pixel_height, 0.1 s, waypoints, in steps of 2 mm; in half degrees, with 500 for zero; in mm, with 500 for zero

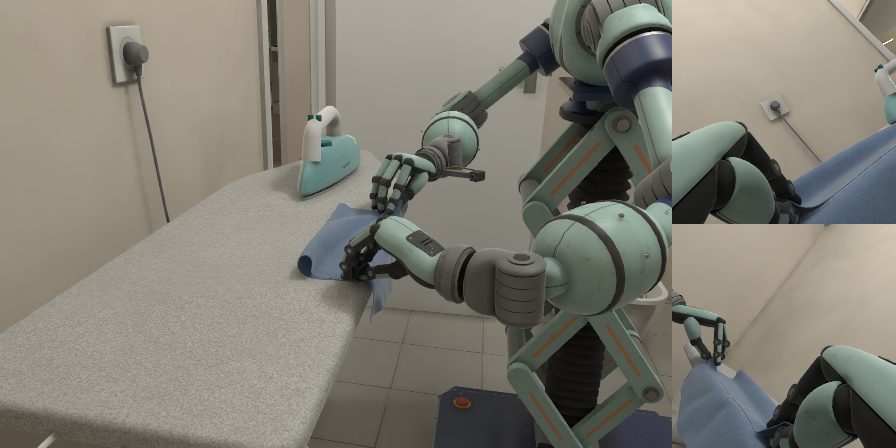R 90 317 970, -49 67 -56, -43 -75 -51, 0, tips 15 41 125, 22 50 126, 5 48 126, -12 47 122. L 32 316 716, -61 62 49, 49 78 -38, 0, tips 15 -40 125, 22 -51 126, 3 -46 125, -12 -47 122. Camera 1214, 0 34 94, 100 0 0

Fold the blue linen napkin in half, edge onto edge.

R377207447501501500501t502514495i498491496m500495497 L344267448500500499501t501486494i498510496m501504498
